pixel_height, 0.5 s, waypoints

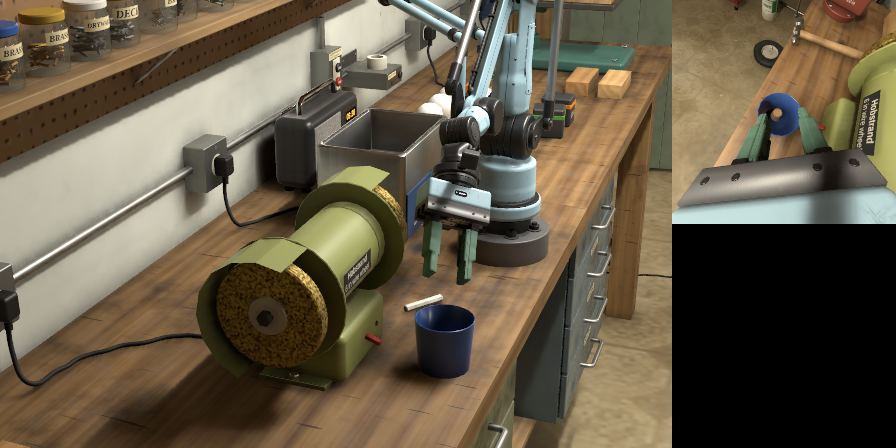R 142 615 1326, -14 70 -70, -94 -32 -14, 40. Camera 747, -1 38 93, 100 2 0

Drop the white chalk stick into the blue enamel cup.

R448234146541428564500
